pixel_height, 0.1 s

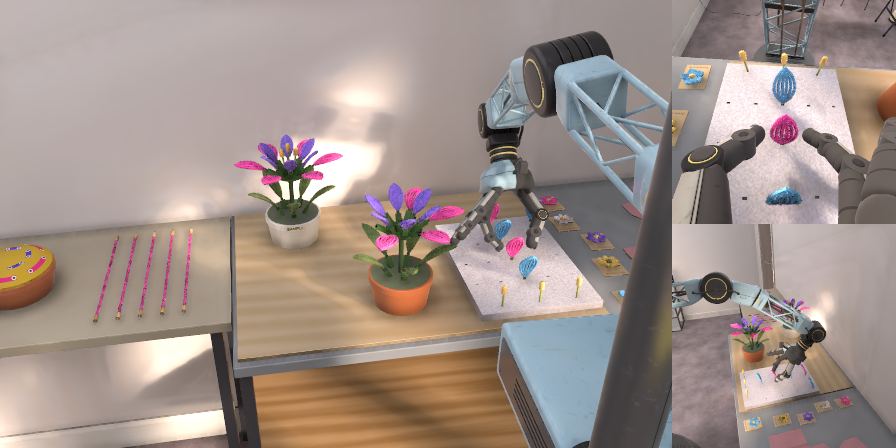R 363 787 1235, 5 73 -68, -99 -4 -11, 50, tips 0 -38 176, 30 125 157, 0 36 179, -30 124 157. Camera 864, -2 51 86, 100 3 0

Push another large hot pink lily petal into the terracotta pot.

R513240076500500500499t500500500i500500500m500500500
